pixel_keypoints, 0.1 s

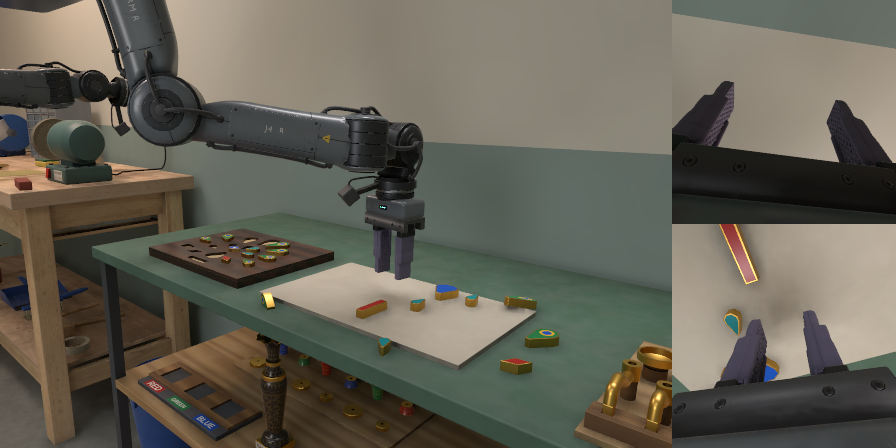R 96 75 875, -1 98 21, -61 -18 77, 39. L -419 -310 1326, 69 2 73, -71 -20 68, 94. Base. Camera 323, 1 -98 -21

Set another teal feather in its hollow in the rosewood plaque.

R575470462586584463559571463 L292305500 B500500500
